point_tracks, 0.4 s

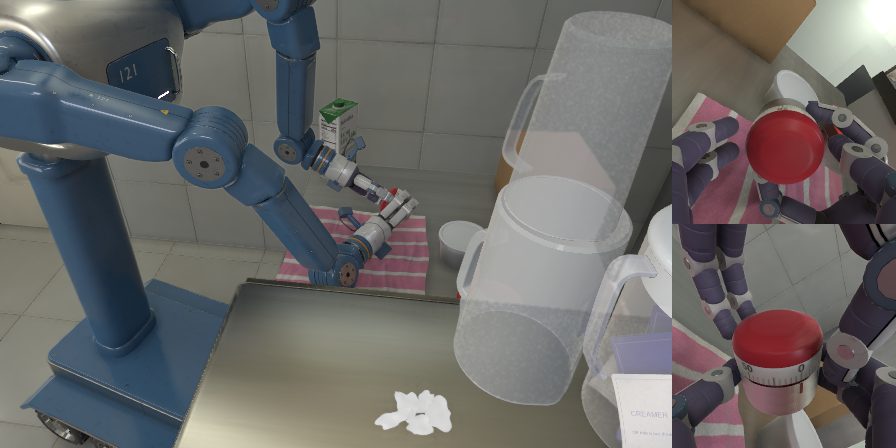R 138 -32 1060, 61 -51 61, 35 -51 -79, 55, tips 0 -39 145, 12 32 146, -12 32 146. L 114 -51 1066, 86 51 5, 2 6 -100, 73, tips 0 45 145, 12 -45 147, -12 -45 147. Camera 717, 1 -79 -61
0: (367.9, 238.2, 0.988)
1: (392.4, 217.1, 1.090)
2: (408.5, 198.3, 1.031)
3: (0.000, -0.039, 0.145)
4: (0.012, 0.032, 0.146)
5: (-0.012, 0.032, 0.146)
10: (340.2, 169.7, 1.060)
11: (391.8, 199.1, 1.019)
12: (386.1, 198.7, 1.112)
13: (0.000, 0.045, 0.145)
14: (0.012, -0.045, 0.147)
15: (-0.012, -0.045, 0.147)

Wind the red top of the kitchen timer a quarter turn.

0: (367.9, 238.1, 0.987)
1: (393.9, 215.1, 1.084)
2: (406.8, 200.1, 1.037)
3: (0.000, -0.005, 0.135)
4: (0.012, 0.003, 0.137)
5: (-0.012, 0.004, 0.138)
10: (339.7, 170.0, 1.060)
11: (390.7, 199.4, 1.027)
12: (386.0, 199.0, 1.105)
13: (0.000, 0.033, 0.146)
14: (0.012, -0.033, 0.147)
15: (-0.012, -0.033, 0.147)
